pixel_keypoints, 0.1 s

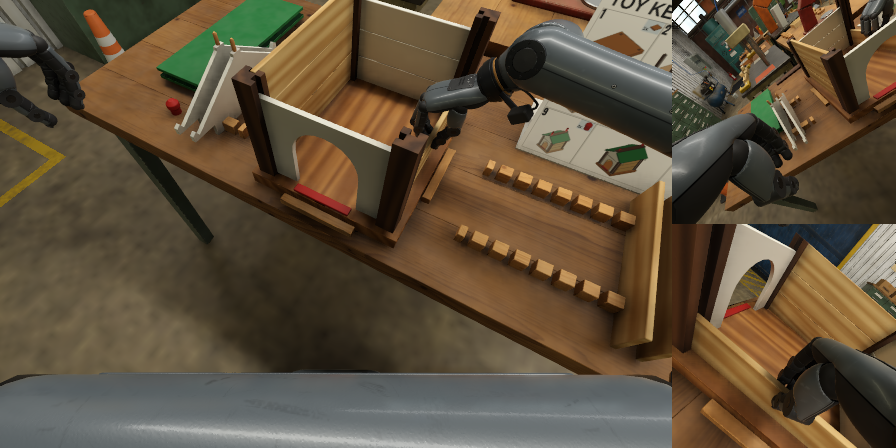R 177 -159 615, -4 51 86, -92 -36 17, 4, tips 17 35 123, 24 56 125, 6 55 124, -13 53 121. L -382 -161 444, 0 50 87, -42 79 -45, 22, tips 17 -27 124, 25 -66 125, 6 -66 124, -14 -66 121. Base. Head 0 60. Camera 546, 0 -50 -87

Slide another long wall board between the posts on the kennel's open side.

R613292502599378501584371503t500499500i500502500m500501500r500502500 L143186500t500500500i500500500m500500500r500500500 B500500500
